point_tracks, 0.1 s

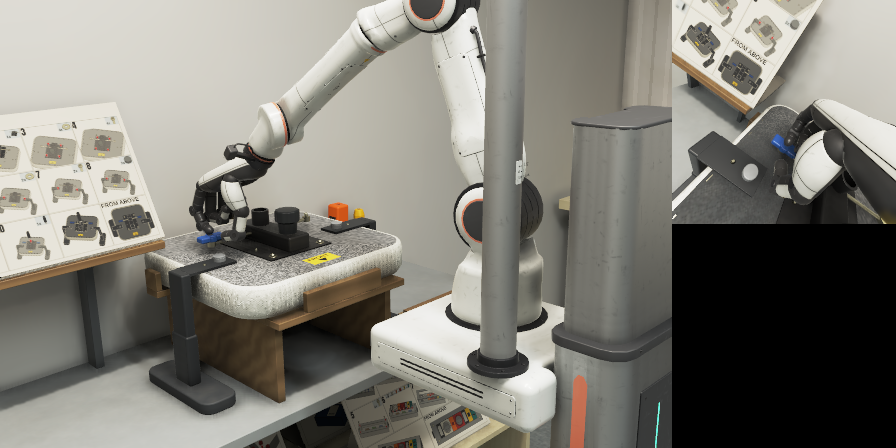R -246 33 1631, -9 98 20, -77 -20 61, 15, tips 24 39 154, 25 90 153, 9 62 105, -14 57 94, -31 56 84. Base. Camera 748, -3 -96 -27
0: (220.0, 181.9, 1.607)
1: (222.6, 240.7, 1.620)
2: (211.0, 237.1, 1.642)
3: (0.024, 0.039, 0.154)
4: (0.025, 0.090, 0.153)
5: (0.009, 0.062, 0.105)
6: (-0.014, 0.057, 0.094)
7: (-0.031, 0.056, 0.084)
base: (0.000, 0.000, 0.000)

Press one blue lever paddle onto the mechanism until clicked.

0: (220.6, 185.1, 1.607)
1: (224.4, 244.0, 1.618)
2: (212.0, 240.6, 1.642)
4: (0.023, 0.095, 0.159)
5: (0.009, 0.062, 0.104)
7: (-0.030, 0.056, 0.084)
